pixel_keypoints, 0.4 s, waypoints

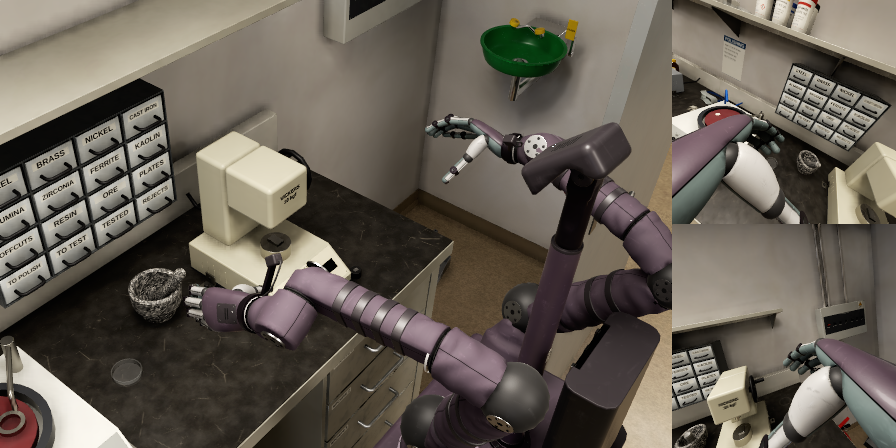R 227 -154 1707, -85 38 35, -19 -86 48, 114, tips 15 -24 137, 21 109 141, 4 109 141, -13 110 136, -28 111 118. L -192 121 1427, -2 -8 100, 100 -1 2, 111, tips 15 24 137, 20 -109 141, 4 -93 140, -12 -100 137, -28 -108 120. Camera 1445, 3 -77 -64

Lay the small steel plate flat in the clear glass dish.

R651360500 L388613500423596500368597500t500500500i495500500m503558442r504568437l505576446
